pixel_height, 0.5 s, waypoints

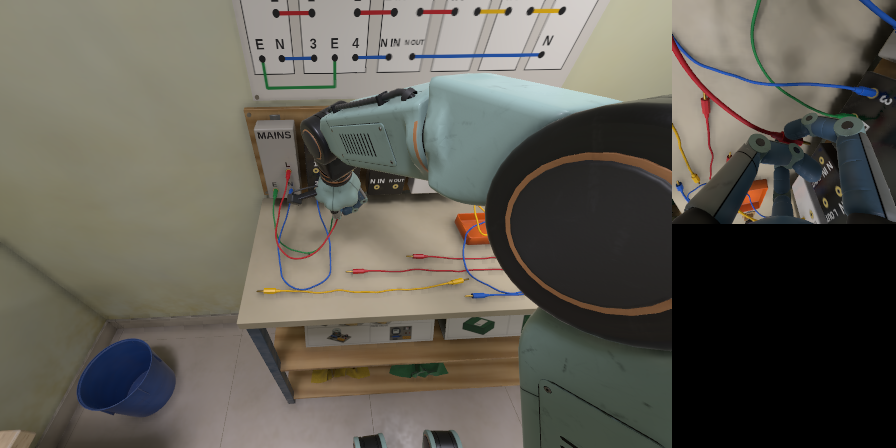R 10 439 460, 7 96 29, 20 -29 94, 18, tips 0 28 100, 11 3 129, -12 3 129. Base. Camera 535, 0 72 70, 100 0 0

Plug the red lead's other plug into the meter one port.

R315188124496470502485t500500500i485499490m515499490 B500500500
